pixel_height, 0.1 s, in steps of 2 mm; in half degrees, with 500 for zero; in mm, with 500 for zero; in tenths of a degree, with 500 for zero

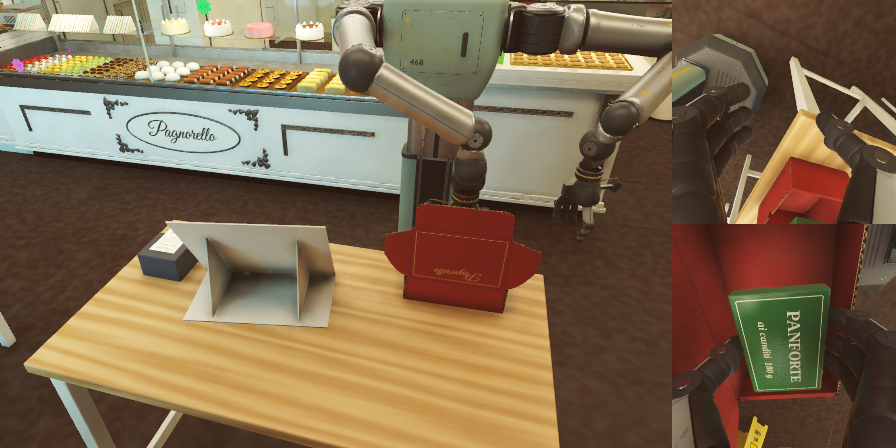R 285 732 968, 0 100 -1, 26 1 97, 70, tips 0 -45 145, 23 43 146, 0 43 146, -23 43 147. L 600 721 1046, -1 100 -1, 6 -1 -100, 59, tips 0 40 145, 23 -38 146, 0 -38 147, -23 -37 147. Base. Camera 1642, -2 55 83, 100 3 0

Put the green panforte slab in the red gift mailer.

R455260440500500500485t500517498i500490499m500490499r500490499 L572226461500500500501t500500500i500501500m500500500r500500500 B500500500
